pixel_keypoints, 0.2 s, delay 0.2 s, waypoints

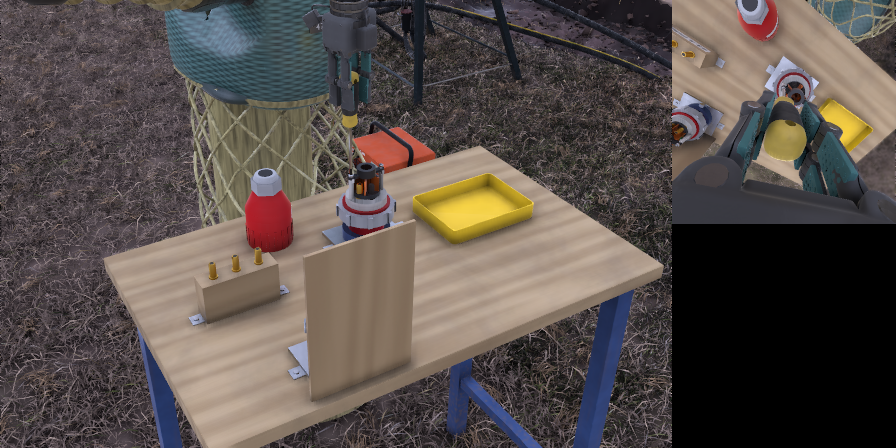R 25 -228 1446, 2 83 55, 69 -41 60, 31. Base. Camera 913, -2 -84 -54

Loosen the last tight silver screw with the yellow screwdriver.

R512199497504303500522293494 B500500500
